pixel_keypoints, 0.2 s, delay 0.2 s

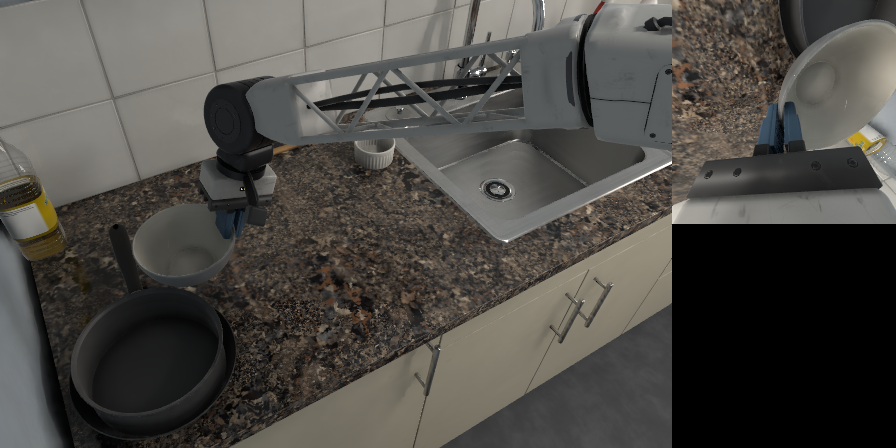R -163 1 829, -27 78 56, -82 12 -55, 6. Camera 761, 1 -71 -71

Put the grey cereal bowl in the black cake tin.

R371469409367569415352573417
